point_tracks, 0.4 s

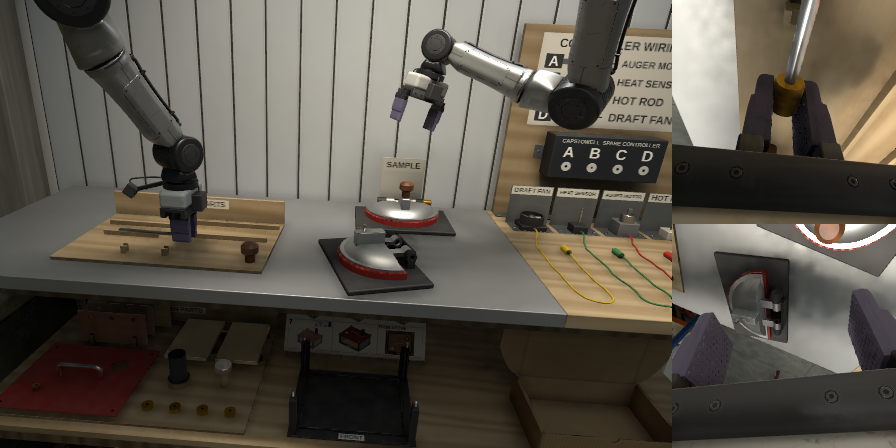R 190 -254 1104, -31 90 30, 86 13 49, 94. L -320 20 954, -5 93 35, 10 -35 93, 19. Base. Camera 433, 5 -93 -35
0: (430.6, 69.9, 1.068)
1: (394.0, 113.4, 1.076)
2: (430.1, 124.7, 1.132)
10: (179.4, 177.6, 0.911)
11: (187.4, 229.2, 0.972)
12: (179.8, 236.0, 0.936)
base: (0.000, 0.000, 0.000)

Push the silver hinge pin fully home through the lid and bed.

0: (430.8, 70.1, 1.068)
1: (394.3, 113.6, 1.075)
2: (430.4, 124.9, 1.132)
10: (224.3, 170.7, 0.870)
11: (229.4, 226.8, 0.921)
12: (224.0, 230.1, 0.904)
